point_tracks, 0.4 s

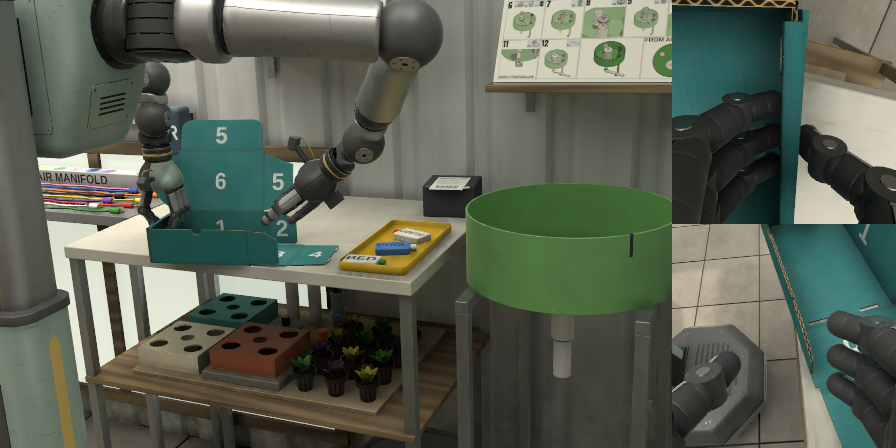R -109 -20 1664, -68 53 51, 43 -27 86, 56, tips 0 -38 145, 23 35 147, 0 36 147, -23 36 147. L -361 7 1845, 5 96 28, -96 -4 28, 5, tips 0 14 144, 23 -9 146, 0 -8 146, -23 -7 146. Base. Camera 1371, -6 -96 -28
0: (319.6, 177.2, 1.603)
1: (267.8, 217.6, 1.632)
2: (287.2, 207.4, 1.697)
3: (0.000, -0.038, 0.145)
4: (0.023, 0.035, 0.147)
5: (0.000, 0.036, 0.147)
6: (-0.023, 0.036, 0.147)
10: (158.4, 171.2, 1.811)
11: (159.0, 226.3, 1.849)
12: (169.5, 226.7, 1.842)
13: (0.000, 0.014, 0.144)
14: (0.023, -0.009, 0.146)
15: (0.000, -0.008, 0.146)
16: (-0.023, -0.007, 0.146)
base: (0.000, 0.000, 0.000)

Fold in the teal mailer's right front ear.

0: (319.5, 177.2, 1.603)
1: (267.7, 217.6, 1.632)
2: (287.1, 207.5, 1.696)
3: (0.000, -0.037, 0.145)
4: (0.023, 0.036, 0.147)
10: (154.3, 170.3, 1.820)
11: (156.3, 225.0, 1.858)
12: (164.1, 225.7, 1.849)
13: (0.000, 0.000, 0.138)
14: (0.023, -0.001, 0.142)
15: (0.000, 0.000, 0.142)
16: (-0.023, 0.000, 0.142)
